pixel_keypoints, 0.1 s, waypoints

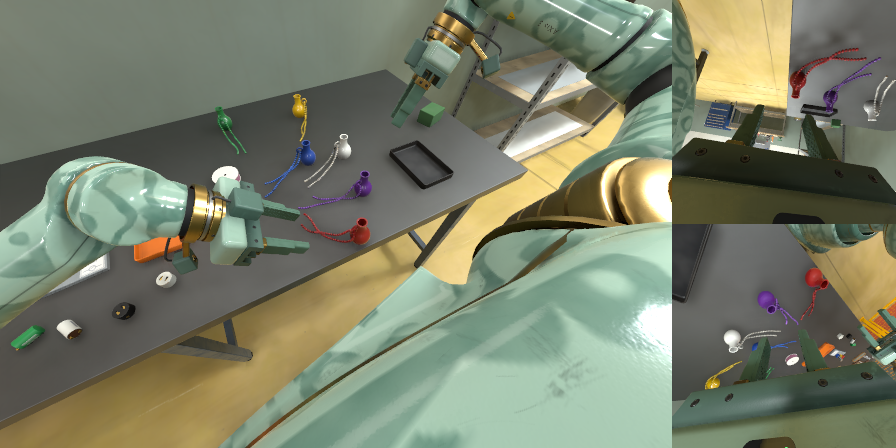R 124 -215 447, -43 65 63, -15 63 -76, 40. L -66 10 363, 72 16 68, -31 -80 52, 54. Camera 472, 0 -55 -83

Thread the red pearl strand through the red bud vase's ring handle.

R606232507562330507564340508 L371489482450483485459539481
